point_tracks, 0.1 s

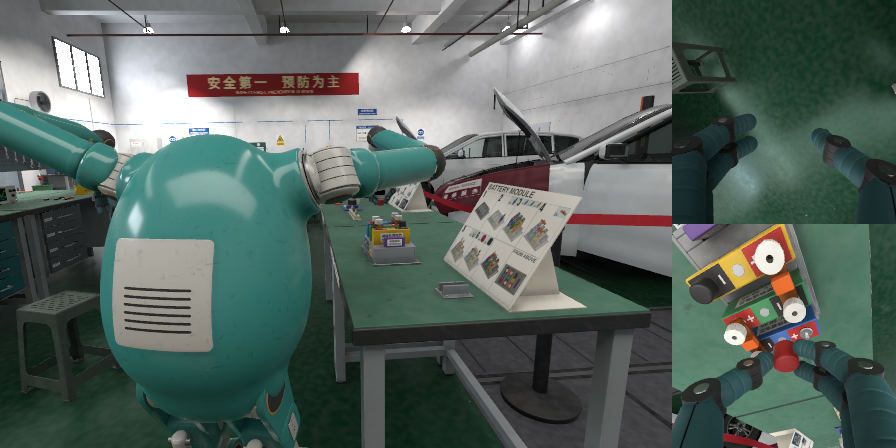R 163 -89 1335, 10 85 52, -95 -6 29, 16, tips 0 -17 145, 12 16 146, -12 16 147. L -737 -35 1188, -17 89 42, 74 40 -54, 50, tips 0 34 145, 12 -33 147, -12 -32 147. Base. Camera 378, -3 -98 -19
0: (378.5, 168.2, 1.272)
1: (384.8, 198.9, 1.330)
2: (375.0, 198.4, 1.340)
3: (0.000, -0.017, 0.145)
4: (0.012, 0.016, 0.146)
5: (-0.012, 0.016, 0.147)
10: (104.0, 177.3, 1.137)
11: (111.9, 216.4, 1.169)
12: (103.3, 208.1, 1.207)
13: (0.000, 0.034, 0.145)
14: (0.012, -0.033, 0.147)
15: (-0.012, -0.032, 0.147)
base: (0.000, 0.000, 0.000)

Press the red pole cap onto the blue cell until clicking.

0: (373.2, 173.3, 1.310)
1: (377.2, 202.7, 1.371)
2: (371.6, 202.5, 1.377)
3: (0.000, -0.007, 0.141)
4: (0.012, 0.010, 0.144)
5: (-0.012, 0.007, 0.144)
10: (103.9, 177.3, 1.137)
11: (111.9, 216.5, 1.169)
12: (103.3, 208.2, 1.207)
13: (0.000, 0.034, 0.146)
14: (0.012, -0.032, 0.147)
15: (-0.012, -0.033, 0.147)
